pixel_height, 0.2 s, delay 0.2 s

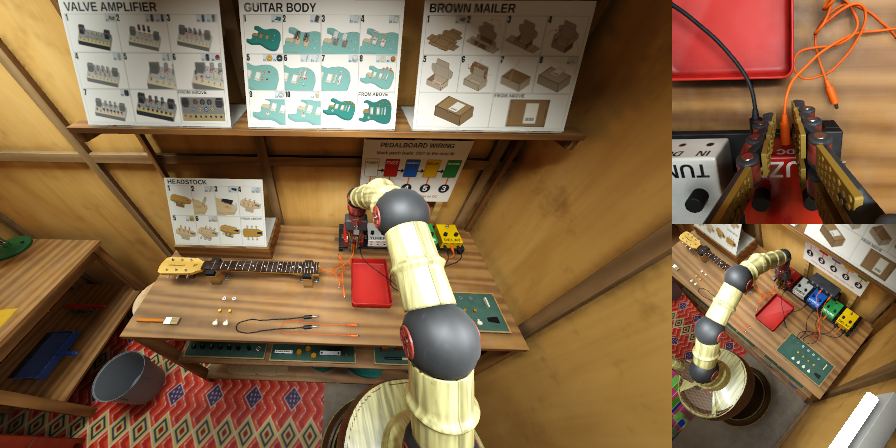R 85 829 677, 0 100 -4, -100 0 1, 17. Base. Camera 900, 0 71 70, 100 0 0

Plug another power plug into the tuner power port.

R353243118501524500500 B500500500
